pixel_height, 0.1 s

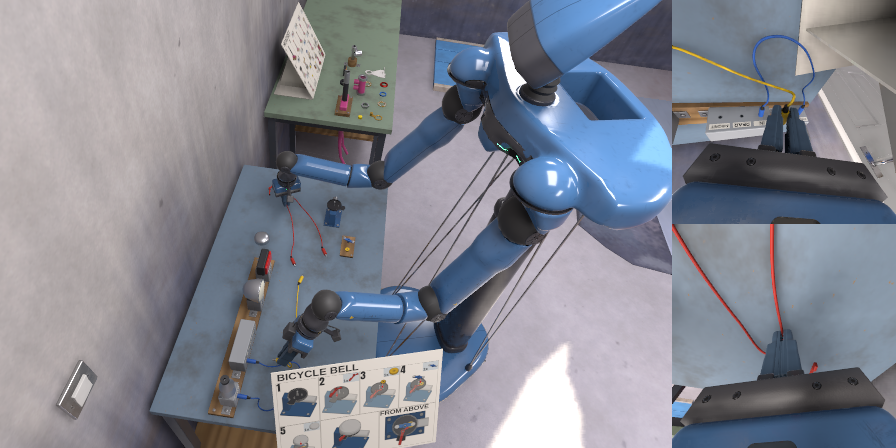R -96 1257 1139, -4 99 10, -92 0 -38, 2. L -55 1163 484, -46 84 -28, -1 -32 -95, 10. Base. Camera 1281, 6 77 64, 100 -7 0

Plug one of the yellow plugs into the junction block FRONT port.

R285202018500500500498 L281362115497495500490 B500500500
